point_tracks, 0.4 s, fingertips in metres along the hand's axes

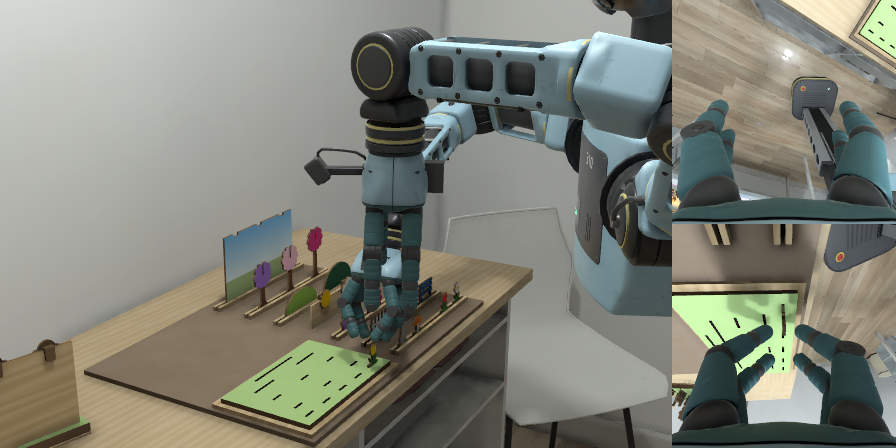R 54 168 1460, -15 99 -6, 86 10 -50, 22, tips 18 -19 131, 19 19 131, -19 19 131, -19 -19 131. L 61 54 975, 1 95 30, 11 -30 95, 112, tips 19 66 131, 19 -66 131, -19 -66 131, -19 66 131. Base. Camera 676, -1 -95 -30
0: (381.1, 254.6, 1.467)
1: (358.0, 328.2, 1.470)
2: (381.4, 332.6, 1.450)
3 thumb: (0.018, -0.019, 0.131)
4 index: (0.019, 0.019, 0.131)
5 middle: (-0.019, 0.019, 0.131)
6 ring: (-0.019, -0.019, 0.131)
10: (394.0, 162.5, 0.939)
11: (395.7, 253.4, 1.037)
12: (389.7, 297.8, 0.913)
13 thumb: (0.019, 0.066, 0.131)
14 index: (0.019, -0.066, 0.131)
15 middle: (-0.019, -0.066, 0.131)
16 ring: (-0.019, 0.066, 0.131)
base: (0.000, 0.000, 0.000)

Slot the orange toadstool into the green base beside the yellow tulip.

0: (413.2, 232.2, 1.550)
1: (389.3, 301.2, 1.555)
2: (411.6, 305.7, 1.534)
4 index: (0.019, 0.020, 0.131)
10: (394.8, 161.8, 0.940)
11: (396.3, 252.9, 1.038)
12: (390.4, 297.0, 0.913)
